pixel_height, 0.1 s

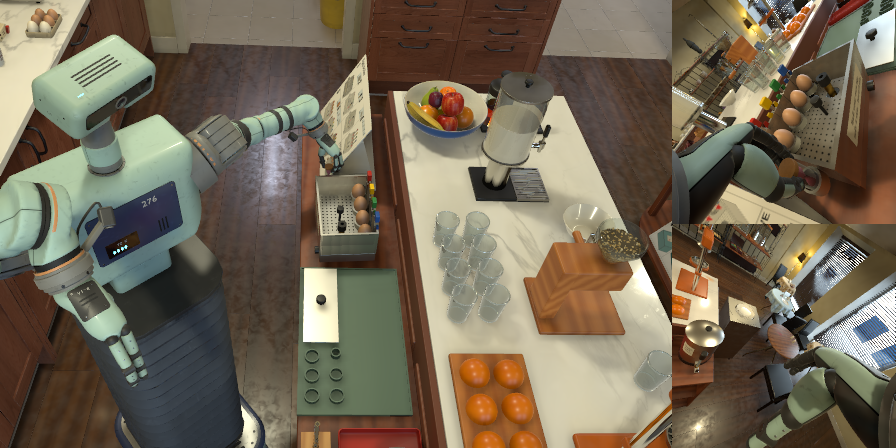R -240 683 388, 0 100 0, 66 0 -75, 81, tips 13 -10 103, 18 89 104, 3 90 105. L 49 1270 1384, 0 100 0, -86 0 50, 20, tips 13 -21 104, 18 -53 106, 4 -53 105. Base. Camera 1420, 4 74 67, 100 -5 0

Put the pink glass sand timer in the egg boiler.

R119347736 L328167149500500500502t500501500i500499500m500499500 B500500500
